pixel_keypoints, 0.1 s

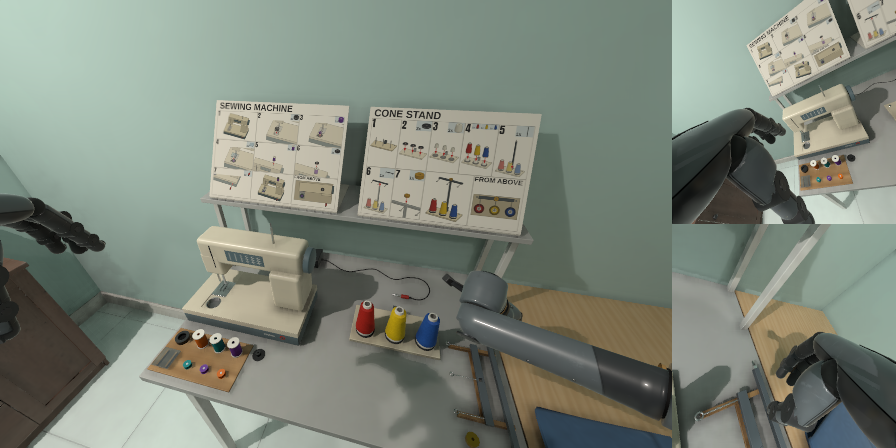R 392 270 667, 4 86 50, 91 -24 34, 32, tips 17 23 123, 26 71 125, 6 71 124, -15 72 121. L -315 59 286, 4 79 61, 13 60 -79, 96, tips 17 13 122, 29 -106 123, 6 -107 125, -18 -107 121. Base. Head -3 34. Camera 727, 0 -83 -56

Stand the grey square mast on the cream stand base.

R664606501642662499659650502t500500500i500500500m500500500r500500500 L126432499 B500500500
